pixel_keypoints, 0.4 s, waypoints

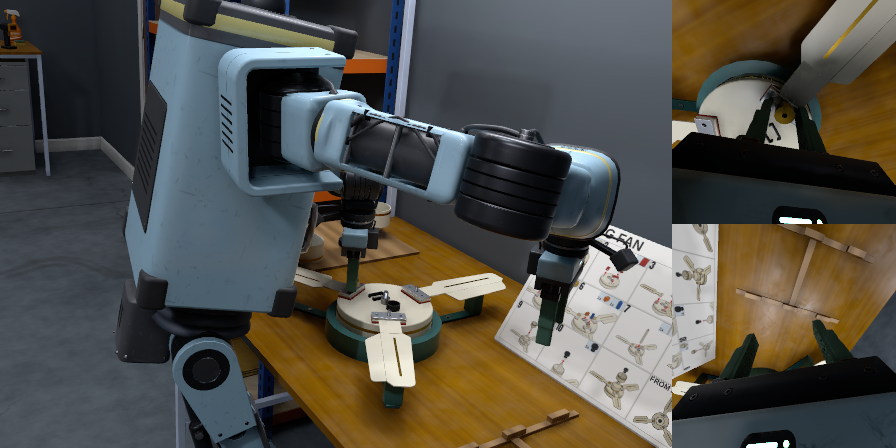R 319 150 1018, -6 94 34, -49 27 -83, 74. L 33 114 1379, -6 94 33, 8 -33 94, 33. Base. Camera 668, 6 -94 -34

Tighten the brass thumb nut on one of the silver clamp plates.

R726538500719632500705668500 L519500500510579490521587511 B500500500
